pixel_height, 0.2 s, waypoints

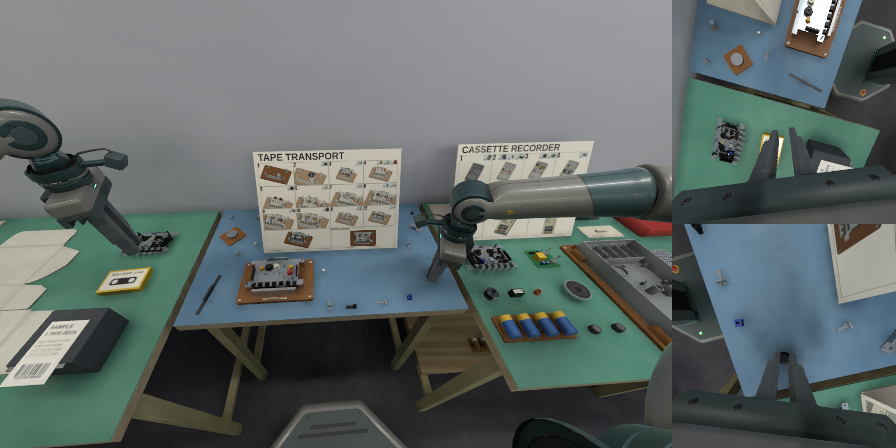R 274 542 352, 1 100 -1, 32 0 95, 15. L -461 388 329, 0 100 0, 46 0 -89, 20. Base. Camera 559, 0 70 71, 100 0 0

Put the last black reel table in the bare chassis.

R434269038500500500485 B500500500
